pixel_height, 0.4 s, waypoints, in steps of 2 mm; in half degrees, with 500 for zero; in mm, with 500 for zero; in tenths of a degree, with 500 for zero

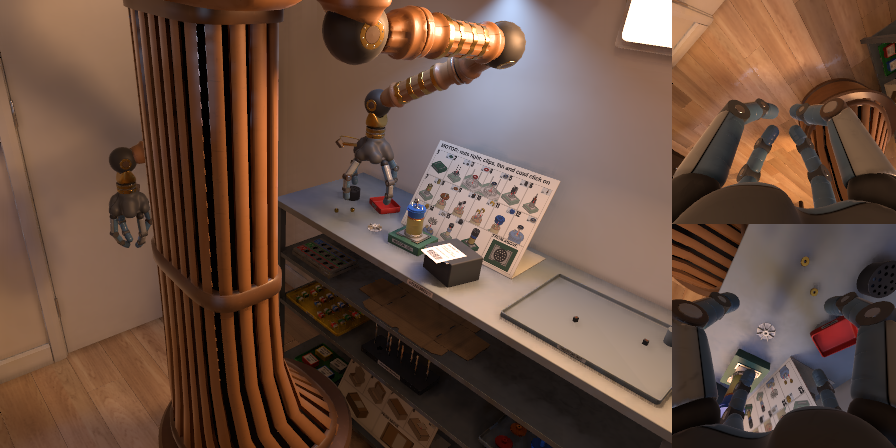R 147 672 1572, 0 100 1, 84 0 55, 157, tips 0 -91 179, 84 0 179, 0 85 179, -85 0 179. L -628 887 1547, 0 100 0, 63 0 77, 30, tips 0 25 179, 24 0 179, 0 -25 179, -25 0 179. Base. Camera 1589, 2 45 89, 100 -5 0

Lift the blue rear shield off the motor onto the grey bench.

R389180486499533500469t500514500i480500500m500481500r519500500 L133239351500500500501t500500501i500500500m500500500r500500500 B500500500
